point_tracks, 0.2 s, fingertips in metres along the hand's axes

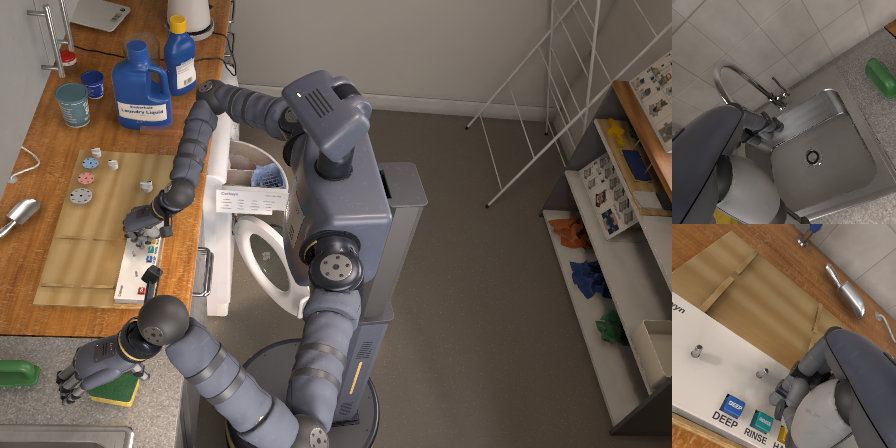R -513 56 1695, -15 64 75, -99 -8 -13, 0, tips 21 44 80, 18 44 123, 6 44 74, -10 41 66, -23 39 60. L -381 258 1074, -13 64 76, 98 -5 21, 96, tips 15 12 123, 21 -106 124, 4 -106 125, -13 -107 122, -28 -104 102. Base. Camera 1431, 13 -64 -76
0: (136.1, 214.3, 1.605)
1: (143.8, 244.4, 1.696)
2: (135.9, 243.9, 1.693)
3 thumb: (0.021, 0.044, 0.080)
4 index: (0.018, 0.044, 0.123)
5 middle: (0.006, 0.044, 0.074)
6 ring: (-0.010, 0.041, 0.066)
7 little: (-0.023, 0.039, 0.060)
10: (95.4, 341.5, 0.983)
11: (142.3, 374.4, 1.086)
12: (69.2, 381.0, 1.062)
13 thumb: (0.015, 0.012, 0.123)
14 index: (0.021, -0.106, 0.124)
15 middle: (0.004, -0.106, 0.125)
16 ring: (-0.013, -0.107, 0.122)
17 little: (-0.028, -0.104, 0.102)
base: (0.000, 0.000, 0.000)

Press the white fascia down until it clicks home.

0: (136.9, 218.3, 1.614)
1: (145.5, 247.8, 1.706)
2: (137.7, 247.4, 1.703)
4 index: (0.017, 0.049, 0.125)
5 middle: (0.007, 0.044, 0.075)
6 ring: (-0.010, 0.040, 0.067)
7 little: (-0.022, 0.039, 0.060)
10: (93.1, 342.4, 0.983)
11: (140.5, 375.1, 1.086)
12: (67.3, 381.8, 1.062)
